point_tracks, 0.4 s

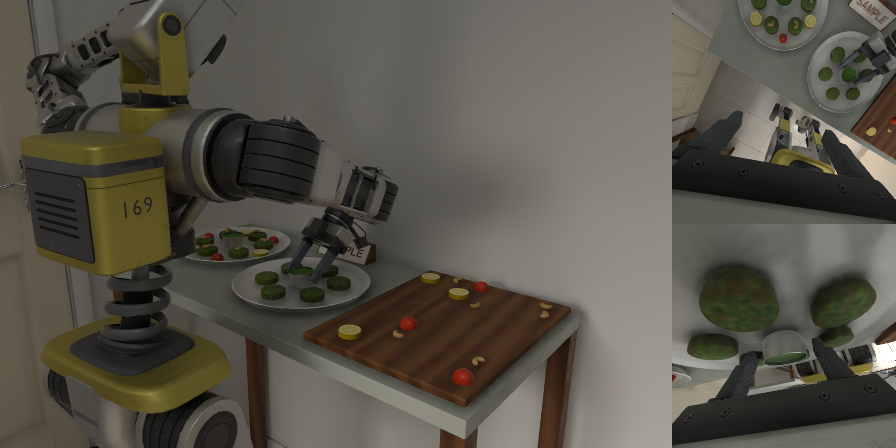R -70 104 1218, -53 82 -21, 62 21 -75, 76. L -338 -167 1086, 6 92 40, 92 10 -37, 110. Base. Camera 462, 0 -96 -27
0: (332.0, 225.5, 1.244)
1: (290.4, 265.0, 1.254)
2: (315.9, 276.9, 1.182)
10: (148.7, 73.8, 1.038)
11: (188.2, 138.5, 1.061)
12: (134.2, 135.6, 1.110)
base: (0.000, 0.000, 0.000)

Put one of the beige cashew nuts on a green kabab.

0: (348.4, 206.6, 1.213)
1: (308.2, 248.9, 1.232)
2: (334.4, 260.7, 1.159)
10: (148.7, 73.8, 1.038)
11: (188.2, 138.5, 1.061)
12: (134.2, 135.5, 1.110)
